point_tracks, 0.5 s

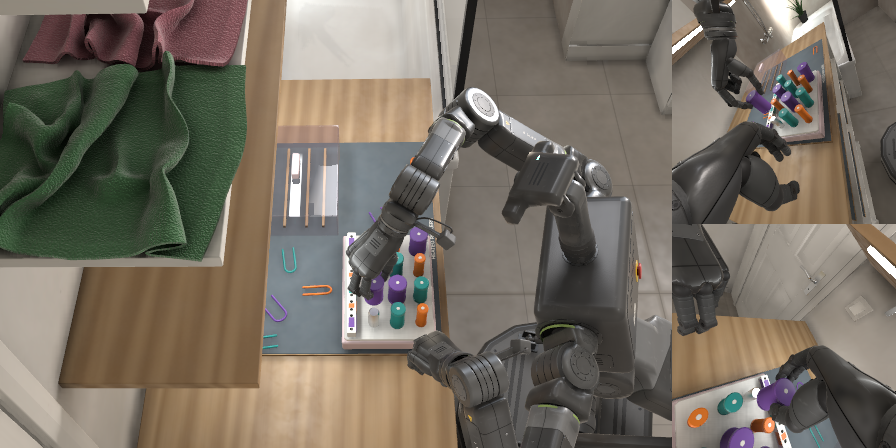R 74 114 1477, 3 55 84, -75 56 -34, 29, tips 15 24 124, 24 68 125, 7 69 126, -10 43 55, -22 42 51. L 183 263 1409, 1 55 84, 49 73 -48, 36, tips 15 -21 124, 24 -72 125, 6 -72 126, -10 -40 66, -21 -39 59. Base. Camera 2328, -3 -55 -83
0: (374.7, 250.6, 1.376)
1: (383.2, 275.6, 1.485)
2: (364.4, 290.7, 1.468)
3: (0.015, 0.024, 0.124)
4: (0.024, 0.068, 0.125)
5: (0.007, 0.069, 0.126)
6: (-0.010, 0.043, 0.055)
7: (-0.022, 0.042, 0.051)
10: (442.8, 340.0, 1.308)
11: (444.3, 380.5, 1.395)
12: (427.3, 355.5, 1.422)
13: (0.015, -0.021, 0.124)
14: (0.024, -0.072, 0.125)
15: (0.006, -0.072, 0.126)
16: (-0.010, -0.040, 0.066)
17: (-0.021, -0.039, 0.059)
base: (0.000, 0.000, 0.000)

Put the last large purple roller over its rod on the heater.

0: (375.8, 258.6, 1.370)
1: (380.8, 284.7, 1.477)
2: (369.4, 297.0, 1.464)
3: (0.016, 0.033, 0.122)
4: (0.023, 0.064, 0.124)
5: (0.006, 0.063, 0.124)
7: (-0.021, 0.041, 0.051)
10: (442.9, 339.8, 1.308)
11: (444.4, 380.4, 1.395)
12: (427.3, 355.3, 1.422)
14: (0.023, -0.072, 0.125)
